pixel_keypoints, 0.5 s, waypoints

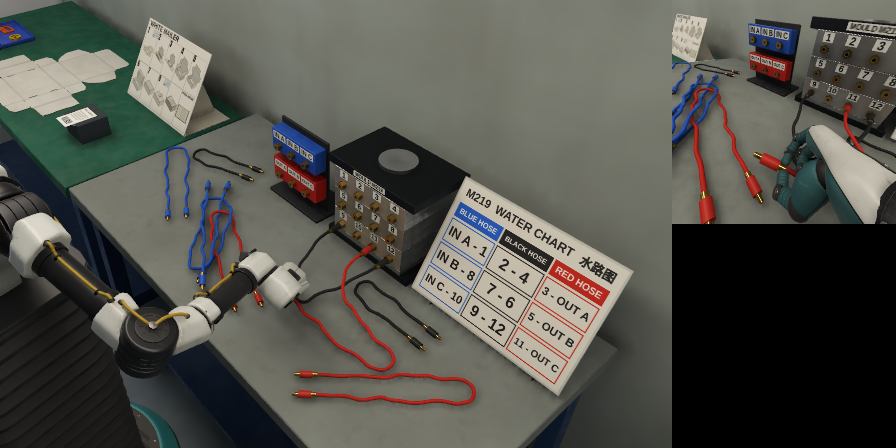R -147 159 1563, -39 48 79, 53 -58 62, 0, tips 18 36 106, 20 56 108, 6 45 63, -10 43 56, -22 42 51. Base. Camera 2010, 1 -77 -64

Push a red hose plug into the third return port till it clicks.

R463549512449579518455574516t501510496i501490494m500500500r500500500l500500500 B500500500
